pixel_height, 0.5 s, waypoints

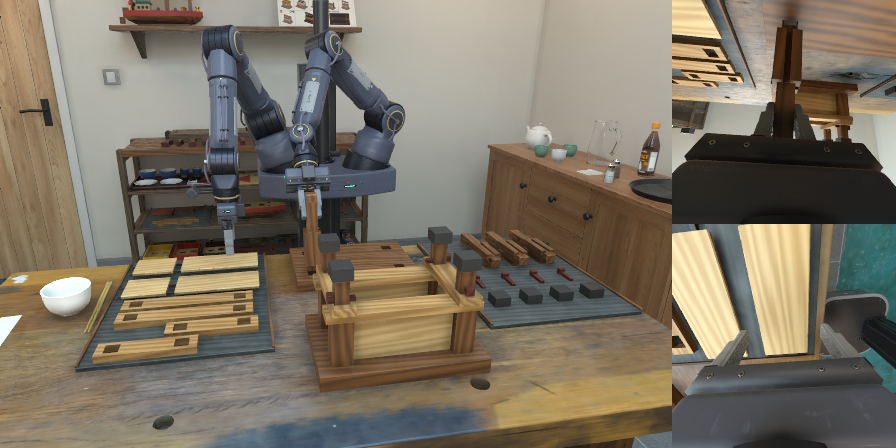R -286 485 1212, 0 100 0, -18 0 98, 103. L -61 374 1127, 13 71 -70, 98 0 17, 26. Base. Camera 562, 0 34 94, 100 0 0

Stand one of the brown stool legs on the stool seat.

R230242076500499500500 L311220168500500501474 B500500500
